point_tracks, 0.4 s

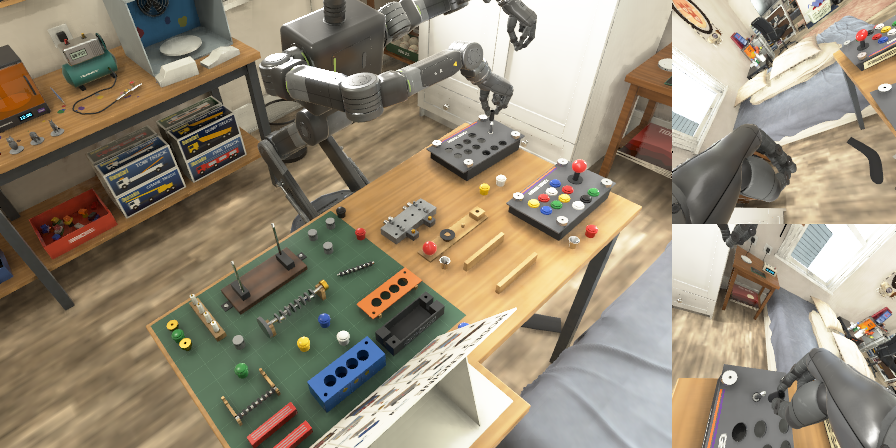R 452 -325 1410, 10 70 70, 98 -17 3, 2, tips 16 34 124, 16 57 125, 7 45 63, -10 43 56, -22 42 51. L 570 -559 1535, 10 71 70, -84 -32 44, 0, tips 12 -44 121, 24 -47 125, 7 -54 126, -10 -42 61, -22 -40 55. Base. Camera 1735, -10 -70 -70
0: (497.4, 71.7, 1.325)
1: (488.3, 110.7, 1.409)
2: (495.8, 109.4, 1.410)
3: (0.016, 0.034, 0.124)
4: (0.016, 0.057, 0.125)
5: (0.007, 0.045, 0.063)
6: (-0.010, 0.043, 0.056)
7: (-0.022, 0.042, 0.051)
10: (523.3, 5.7, 1.452)
11: (513.7, 44.3, 1.540)
12: (520.1, 45.3, 1.531)
13: (0.012, -0.044, 0.121)
14: (0.024, -0.047, 0.125)
15: (0.007, -0.054, 0.126)
16: (-0.010, -0.042, 0.061)
17: (-0.022, -0.040, 0.055)
base: (0.000, 0.000, 0.000)

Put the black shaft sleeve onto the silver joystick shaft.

0: (497.6, 71.4, 1.337)
1: (489.1, 110.2, 1.420)
2: (495.8, 109.0, 1.421)
3: (0.017, 0.045, 0.121)
4: (0.018, 0.047, 0.122)
6: (-0.010, 0.042, 0.056)
7: (-0.021, 0.042, 0.051)
10: (523.3, 6.0, 1.452)
11: (513.5, 44.5, 1.540)
12: (520.1, 45.5, 1.531)
13: (0.012, -0.043, 0.121)
15: (0.006, -0.051, 0.124)
17: (-0.021, -0.040, 0.054)
